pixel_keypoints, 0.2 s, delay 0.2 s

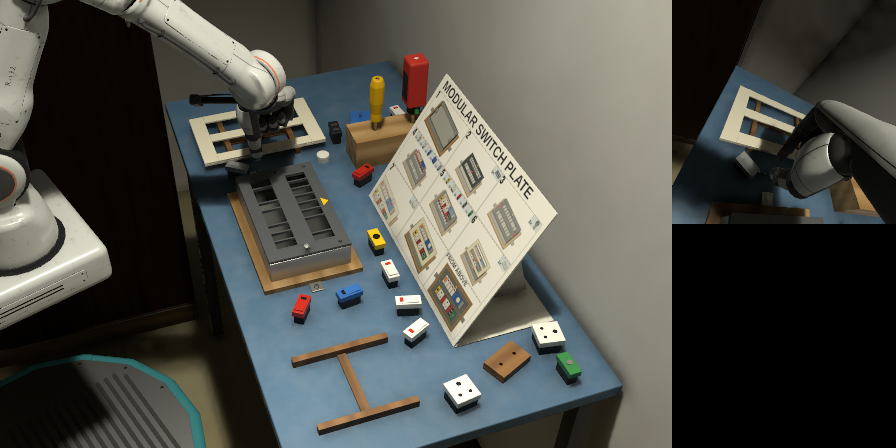R -161 -162 1785, 0 71 70, -1 -70 71, 4, tips 22 48 177, 23 84 178, 9 62 105, -14 57 94, -31 56 84. Base. Camera 1155, -1 -74 -67

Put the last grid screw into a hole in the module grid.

R417320505421394506421385504t500500500i500500500m500500500r500499500l500500500
